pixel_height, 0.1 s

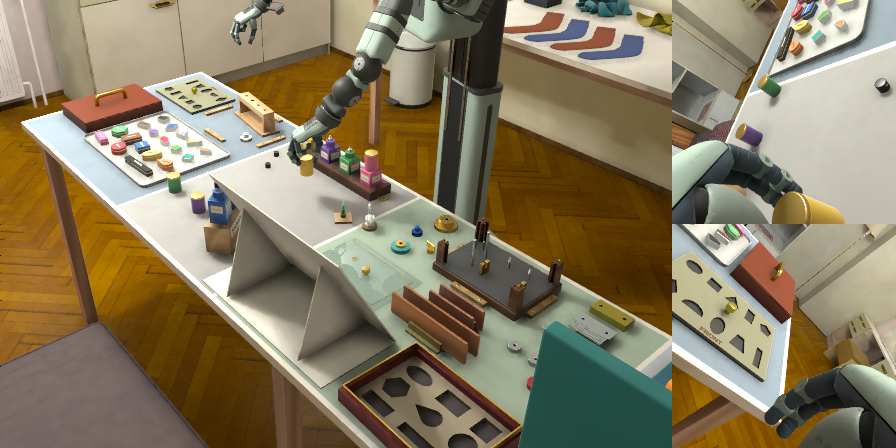R -302 826 2327, -9 100 -2, -93 -9 -34, 24, tips 12 21 105, 20 57 106, 5 58 106, -8 34 55. L -71 845 1546, 0 100 -1, 99 0 10, 26, tips 13 -19 104, 20 -58 105, 5 -58 105, -9 -34 51. Base. Camera 942, 0 56 83, 100 0 0

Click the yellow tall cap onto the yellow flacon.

R244040116500500500501t500500500m500500500r500500500 L306141126499502500485t501487497i499506499m500507498r500500499 B500500500
